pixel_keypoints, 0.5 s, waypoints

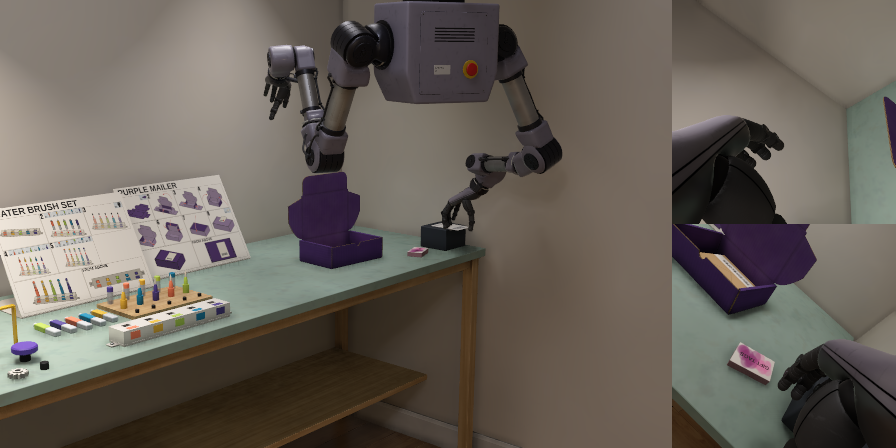R 407 6 3006, -1 98 21, -84 -12 52, 72, tips 15 4 124, 24 90 125, 5 90 125, -15 91 122, -37 90 109. L -182 -348 2775, -28 85 45, -17 42 -89, 96, tips 15 19 119, 27 -112 121, 5 -114 121, -17 -114 118, -40 -103 102. Base. Camera 693, 0 -98 -19

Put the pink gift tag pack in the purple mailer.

R622448500635504499607499501t500501500i500499500m500500500r500500500l500500500 L450276500437338501444322499t500499500i500500500m500501500r500501500l499495496 B520523602
